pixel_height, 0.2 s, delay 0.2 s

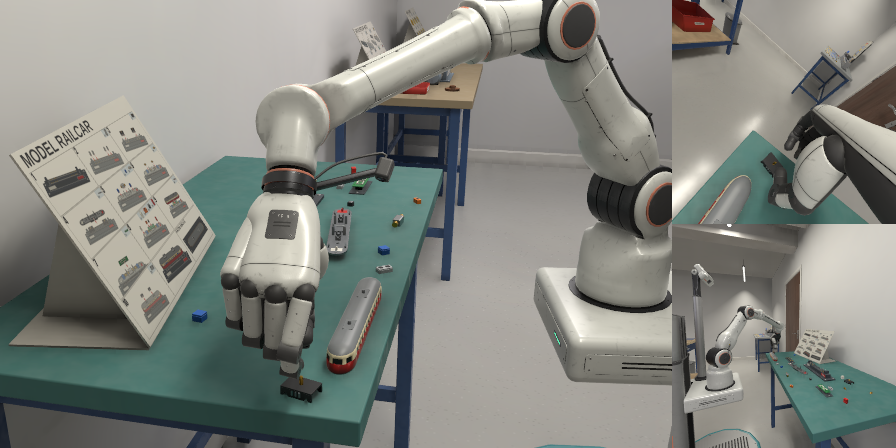R -43 441 754, 0 100 2, -12 2 -99, 21, tips 24 37 155, 24 96 157, 9 62 105, -14 57 93, -31 55 85. Base. Camera 485, 0 34 94, 100 0 0

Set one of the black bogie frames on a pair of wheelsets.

R296362041499501501499t500500500i500500500m500500500r500500500l500500500 B500500500
